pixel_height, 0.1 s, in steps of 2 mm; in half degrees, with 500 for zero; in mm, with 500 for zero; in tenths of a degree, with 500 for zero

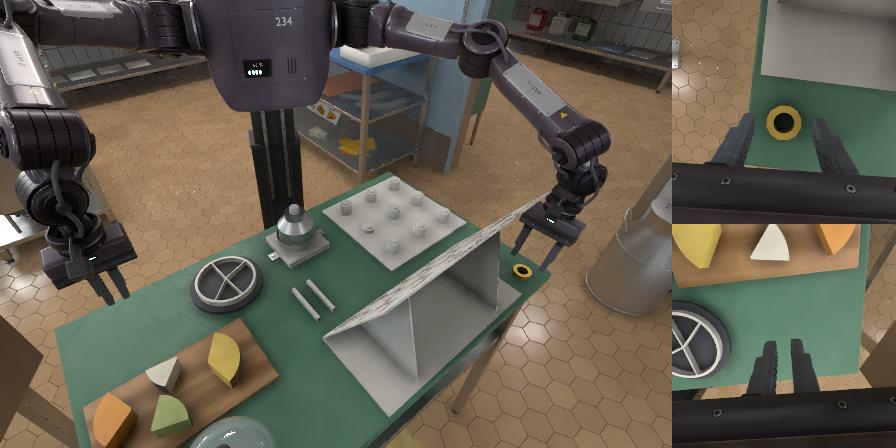R -374 496 379, 0 100 -1, -80 -1 -60, 13. L 440 607 563, -23 95 -19, -65 -1 76, 55. Base. Camera 1505, 0 67 75, 100 0 0

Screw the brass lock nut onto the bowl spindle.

R115292505500500500500 L529259448500500499500 B500500500
